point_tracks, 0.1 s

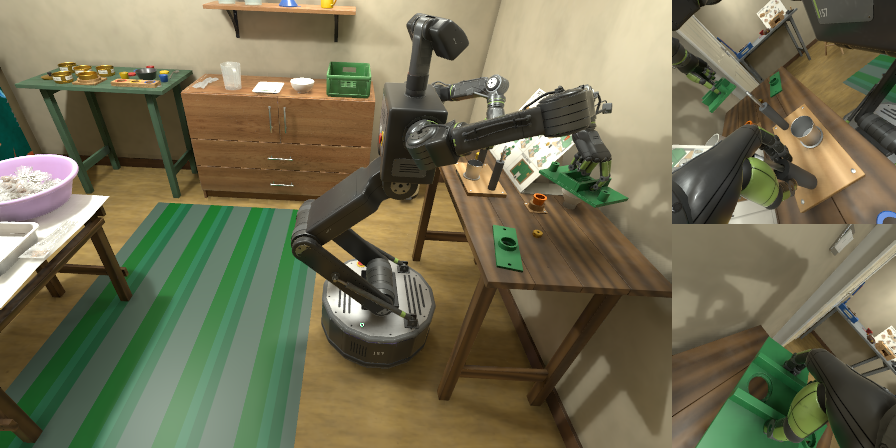R 708 -129 1029, -3 80 60, 32 58 -75, 65, tips 15 6 125, 24 86 125, 6 86 125, -10 42 56, -22 41 51. L 579 -308 1392, -5 81 59, 6 -59 81, 21, tips 14 -28 124, 23 -63 125, 6 -64 125, -10 -43 56, -22 -42 51. Base. Camera 1476, 3 -80 -60
0: (602.2, 138.6, 0.958)
1: (570.3, 171.1, 1.062)
2: (595.1, 185.5, 0.997)
3: (0.015, 0.006, 0.125)
4: (0.024, 0.086, 0.125)
5: (0.006, 0.086, 0.125)
6: (-0.010, 0.042, 0.056)
7: (-0.022, 0.041, 0.051)
10: (494.4, 112.9, 1.322)
11: (483.2, 141.4, 1.409)
12: (486.1, 145.7, 1.376)
13: (0.014, -0.028, 0.124)
14: (0.023, -0.063, 0.125)
15: (0.006, -0.064, 0.125)
16: (-0.010, -0.043, 0.056)
17: (-0.022, -0.042, 0.051)
base: (0.000, 0.000, 0.000)

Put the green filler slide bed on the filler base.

0: (594.3, 131.4, 0.971)
1: (563.8, 165.7, 1.066)
2: (587.1, 176.1, 1.019)
3: (0.016, 0.022, 0.124)
4: (0.023, 0.078, 0.125)
5: (0.006, 0.078, 0.124)
6: (-0.011, 0.042, 0.056)
7: (-0.021, 0.040, 0.052)
10: (494.3, 112.9, 1.322)
11: (483.0, 141.2, 1.411)
12: (486.2, 145.9, 1.374)
13: (0.014, -0.025, 0.124)
14: (0.023, -0.066, 0.125)
15: (0.006, -0.067, 0.125)
17: (-0.021, -0.041, 0.052)
